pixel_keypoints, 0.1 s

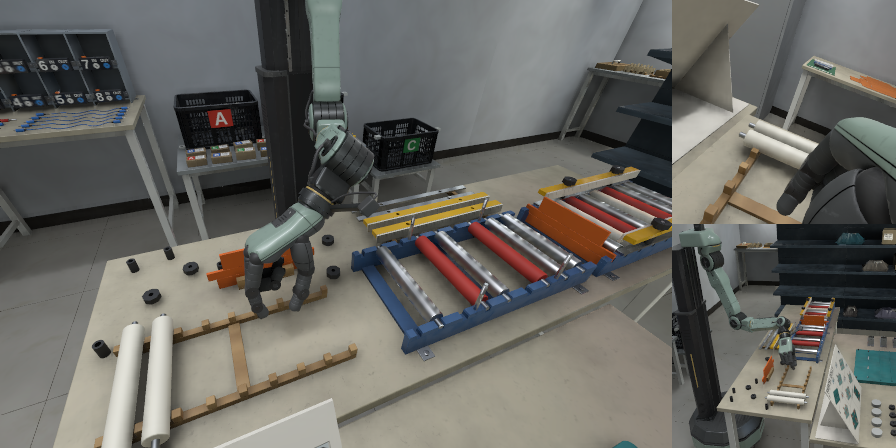R -93 131 490, -3 96 26, -91 8 -41, 19, tips 20 30 149, 20 83 150, 8 53 90, -13 48 79. Base. Camera 487, 2 -81 -59

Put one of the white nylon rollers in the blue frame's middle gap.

R402532462415637459390644455t500500500i500500501m500500500r500500500 B500500500
